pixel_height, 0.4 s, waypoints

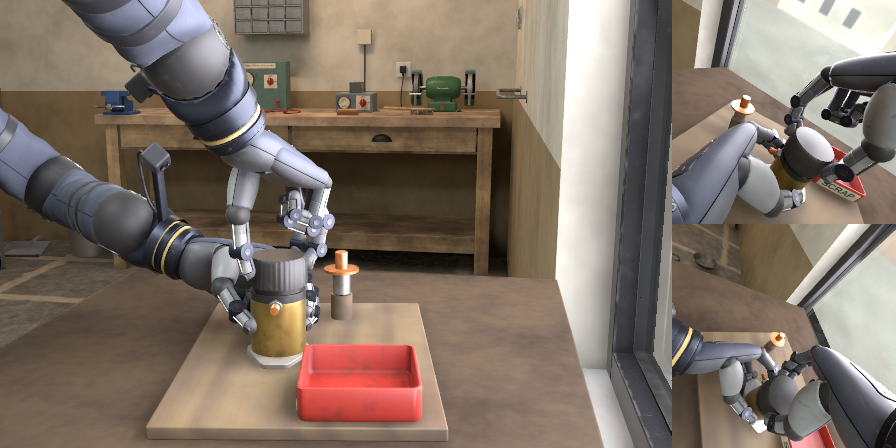R -59 188 743, 0 100 0, 73 0 68, 50, tips 17 13 124, 24 77 125, 6 79 125, -10 41 57, -21 40 52. L -57 247 747, 42 44 -79, -88 0 -47, 44, tips 16 -13 124, 23 -72 125, 7 -73 126, -10 -43 56, -22 -42 51. Base. Camera 294, 0 20 98, 100 1 0

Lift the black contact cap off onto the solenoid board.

R278259106501446500485t498522496i499490499m500491499r499502499l500501499 L278315047500500500485t502466491i499516496m499518494r500501500l501500500 B500500500
